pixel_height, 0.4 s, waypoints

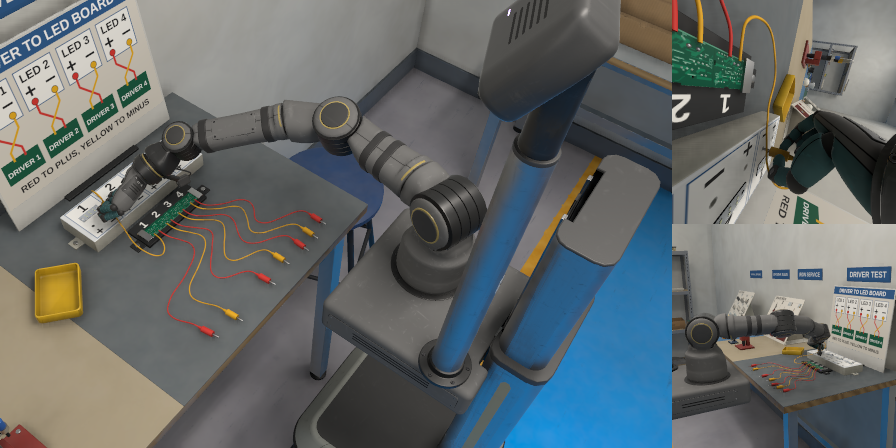R -392 1059 857, -77 62 14, -22 -5 -98, 2, tips 14 27 91, 15 46 92, 6 37 53. Base. Camera 1117, 6 78 62, 100 -7 0

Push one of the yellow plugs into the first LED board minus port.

R102210047498500500498t503523486i505479483m500500500 B500500500
